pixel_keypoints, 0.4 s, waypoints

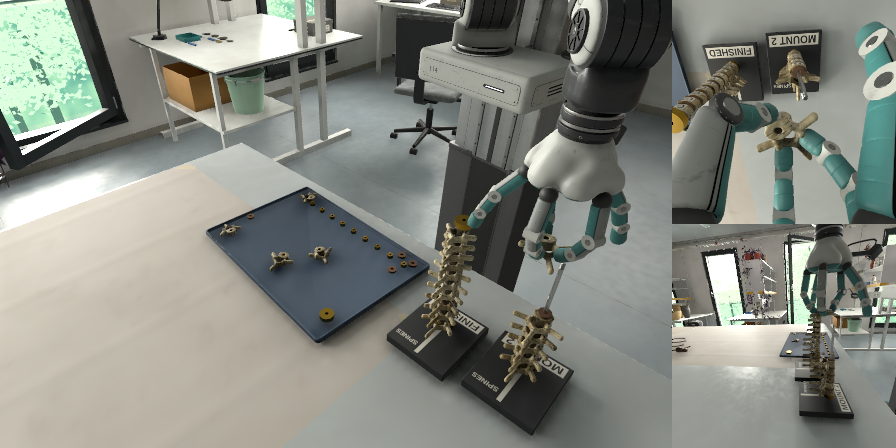R 272 22 555, 2 81 59, -23 58 -78, 30, tips 0 -22 146, 89 -29 145, 13 18 146, -14 19 146, -89 -29 145. Base. Camera 626, -2 -81 -59

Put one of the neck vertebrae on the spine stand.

R763411476729525468732550489t500511494i500500500m494492495r506491495l499500499 B500500500
